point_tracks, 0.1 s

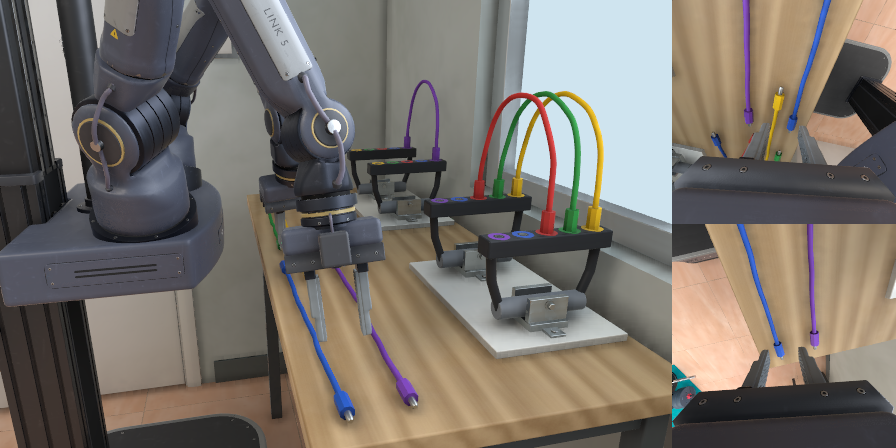R 8 118 608, 13 99 8, 99 -14 7, 40. L -71 21 932, -2 82 58, -94 18 -29, 40. Base. Camera 376, -1 -96 -30
0: (328.4, 222.8, 0.598)
1: (316.4, 329.2, 0.605)
2: (367.9, 321.3, 0.610)
10: (293.4, 176.4, 0.863)
11: (278.7, 238.3, 0.924)
12: (311.3, 232.0, 0.941)
base: (0.000, 0.000, 0.000)

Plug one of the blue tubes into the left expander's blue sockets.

0: (323.0, 233.4, 0.613)
1: (309.8, 340.5, 0.601)
2: (361.1, 332.9, 0.610)
10: (289.4, 186.7, 0.857)
11: (271.7, 242.9, 0.928)
12: (304.9, 238.2, 0.943)
